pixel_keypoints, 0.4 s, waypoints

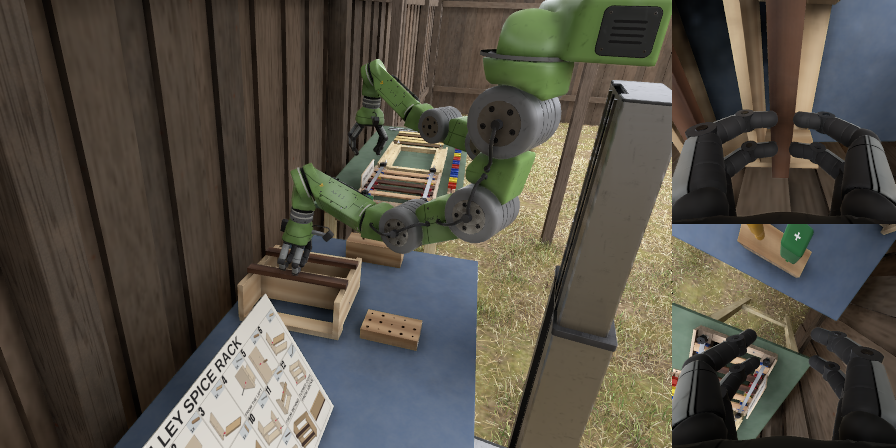R 105 -256 1563, -7 88 47, -98 3 -20, 60, tips 19 -38 146, 18 38 147, -18 38 146, -18 -38 147. L -116 121 1222, -17 90 40, -25 35 -90, 14, tips 18 16 129, 18 -14 127, -18 -14 127, -18 14 127. Base. Camera 790, 3 -90 -43

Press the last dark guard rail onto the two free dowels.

R533337500539388499520388501t500500500i500500500m500500500r500500500 L439501514424559520428553510t500496499i500506499m500506499r500494499 B500500500
